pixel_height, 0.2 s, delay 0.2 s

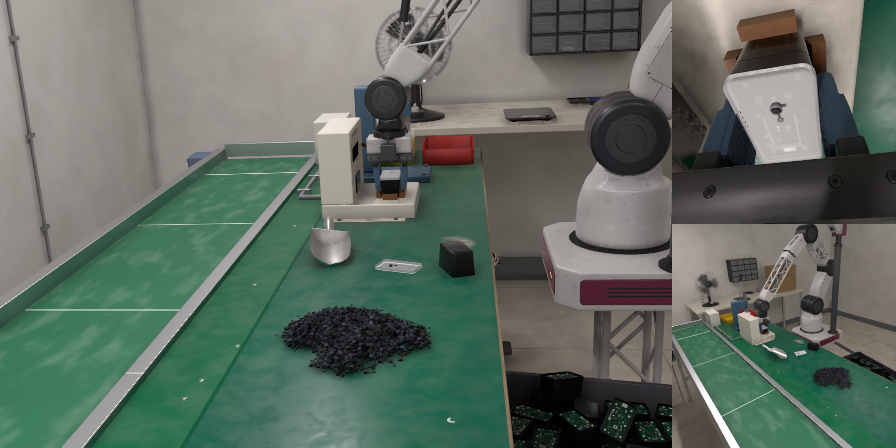R 97 416 1753, 0 100 0, 99 0 -15, 44. Camera 479, -2 28 96, 100 6 0

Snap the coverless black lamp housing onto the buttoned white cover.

R390181063500500500526
